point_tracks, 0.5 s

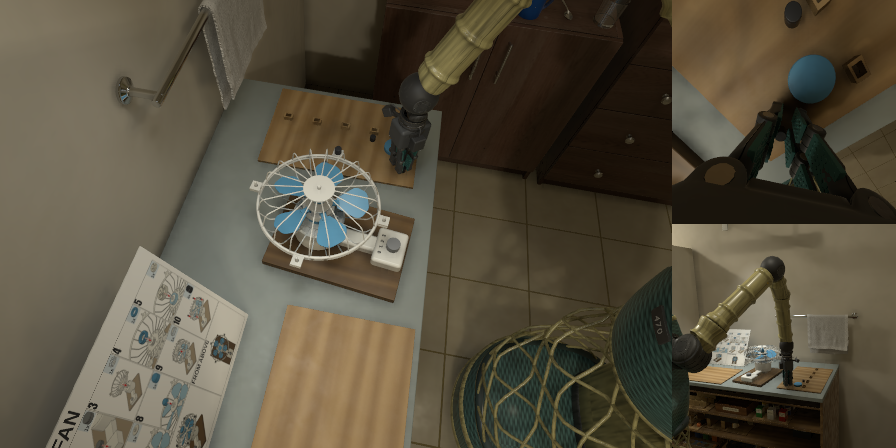R 168 -162 1152, -4 51 86, 91 -34 25, 15. Base. Camera 939, 4 -50 -86
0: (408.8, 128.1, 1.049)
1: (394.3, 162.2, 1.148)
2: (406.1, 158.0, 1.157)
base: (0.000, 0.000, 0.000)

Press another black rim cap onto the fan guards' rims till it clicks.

0: (411.5, 113.6, 1.006)
1: (398.8, 149.5, 1.107)
2: (405.8, 147.0, 1.112)
